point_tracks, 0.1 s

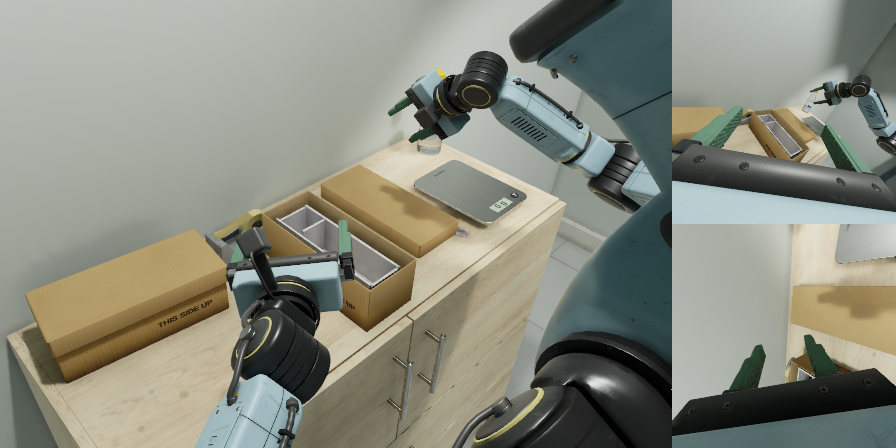R 133 -193 1127, -50 19 84, 63 75 20, 55. L -51 16 720, 0 -52 85, 99 -11 -6, 110. Camera 782, 2 -79 -61
0: (445.5, 99.4, 1.026)
1: (392.4, 107.1, 1.119)
2: (416.1, 137.8, 1.135)
10: (286.7, 297.7, 0.618)
11: (346.2, 230.6, 0.716)
12: (241.5, 241.7, 0.724)

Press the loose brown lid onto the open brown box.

0: (444.8, 115.0, 1.055)
1: (396.6, 125.9, 1.155)
2: (419.1, 156.6, 1.159)
10: (286.7, 297.8, 0.618)
11: (346.2, 230.6, 0.716)
12: (241.5, 241.7, 0.724)
